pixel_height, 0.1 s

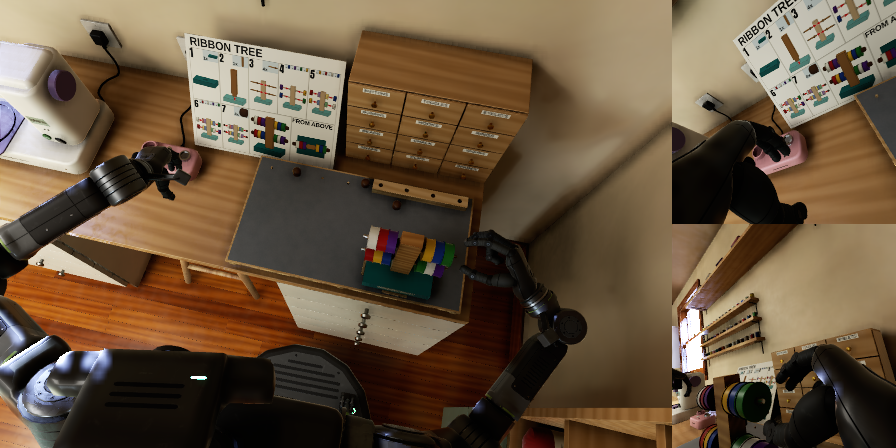R 272 850 287, -89 28 34, 7 -67 74, 44, tips 15 17 125, 24 76 126, 6 75 125, -10 40 66, -21 39 59. L -369 872 473, 0 100 0, 3 0 -100, 58, tips 15 -10 124, 24 -83 125, 6 -83 126, -10 -40 66, -21 -39 59. Base. Camera 1059, 0 92 39, 100 0 0

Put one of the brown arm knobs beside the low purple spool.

R465249202491492483489t500504500i500493500m500495500r500500500l500500500 L172180187500500500501t500500500m500500500r500500500l499500499 B500500500
